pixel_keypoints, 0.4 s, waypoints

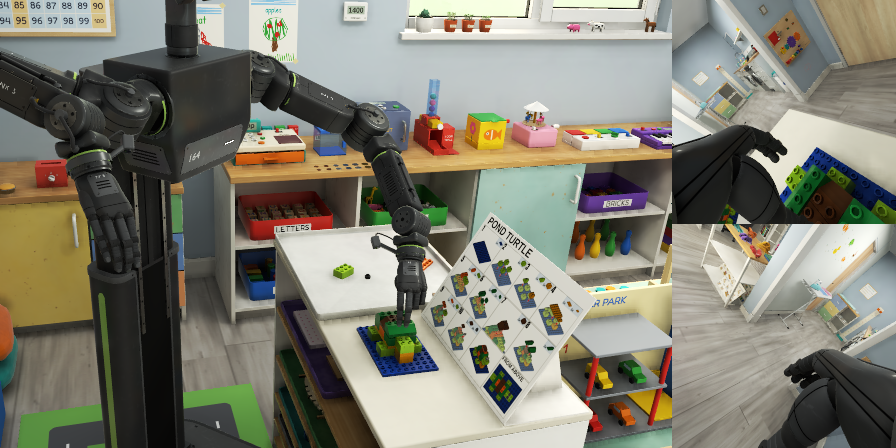R -325 38 1098, -6 91 40, 63 34 -70, 81, tips 13 -10 103, 18 89 104, 3 90 105, -11 90 102, -24 88 86. L 142 195 1601, -7 95 29, 0 -29 96, 73, tips 13 4 104, 20 -82 105, 5 -82 105, -8 -34 55, -18 -33 50. Base. Camera 910, 5 -92 -40

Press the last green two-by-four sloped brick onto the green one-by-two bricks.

R278424500t500500500 L568553503554620500573644499t500501500i500500500m500500500r500500499l500500500 B500500500
